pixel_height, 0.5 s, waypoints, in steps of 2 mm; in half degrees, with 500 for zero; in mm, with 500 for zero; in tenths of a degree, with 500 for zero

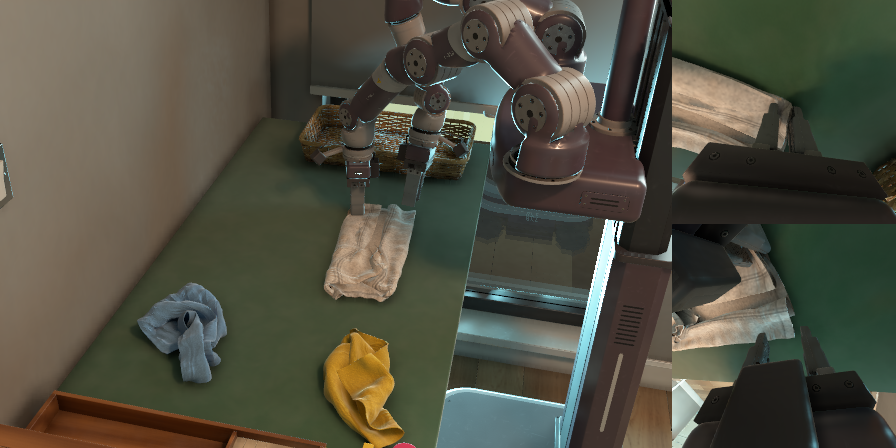R 185 918 1592, -15 97 -21, 27 25 93, 46. L 67 948 1597, 3 100 -3, -2 3 100, 19. Base. Camera 1744, 1 53 85, 100 -2 0

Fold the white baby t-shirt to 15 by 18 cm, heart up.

R410196413 L356207398500500500489 B500500500
